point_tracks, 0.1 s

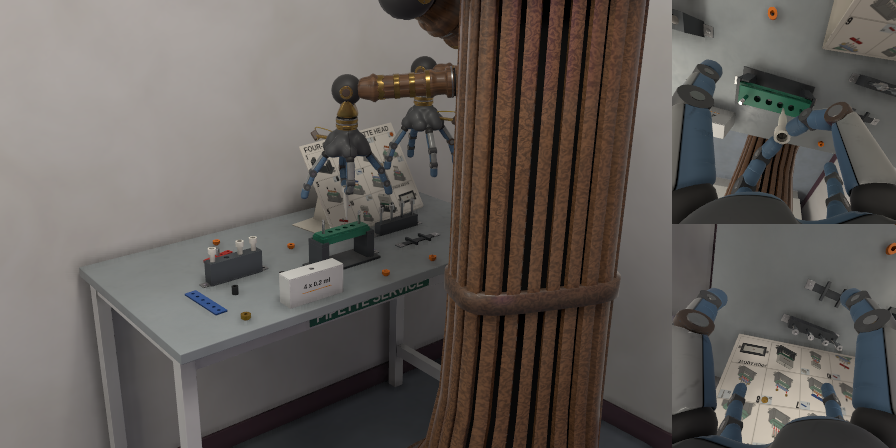R 265 -192 2514, 1 94 35, -97 9 -21, 195, tips 0 -110 179, 109 0 179, 0 109 179, -109 0 179. L 29 -88 2240, 0 94 35, -14 -35 93, 15, tips 0 17 162, 116 0 177, 0 -18 162, -117 0 176. Base. Camera 909, -1 -94 -35
0: (421.9, 122.7, 2.472)
1: (453.7, 158.3, 2.537)
2: (387.3, 163.4, 2.491)
3: (0.000, -0.110, 0.179)
4: (0.109, 0.000, 0.179)
5: (0.000, 0.109, 0.179)
6: (-0.109, 0.000, 0.179)
10: (345.8, 148.6, 2.198)
11: (344.7, 188.9, 2.257)
12: (346.7, 192.9, 2.224)
13: (0.000, 0.017, 0.162)
14: (0.116, 0.000, 0.177)
15: (0.000, -0.018, 0.162)
16: (-0.117, 0.000, 0.176)
base: (0.000, 0.000, 0.000)

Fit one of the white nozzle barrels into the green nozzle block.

0: (421.9, 122.8, 2.472)
1: (453.7, 158.3, 2.537)
2: (387.4, 163.5, 2.491)
10: (351.8, 151.0, 2.208)
11: (351.2, 191.8, 2.260)
12: (352.4, 194.2, 2.241)
13: (0.000, 0.012, 0.158)
15: (0.000, -0.007, 0.155)
16: (-0.117, 0.000, 0.177)
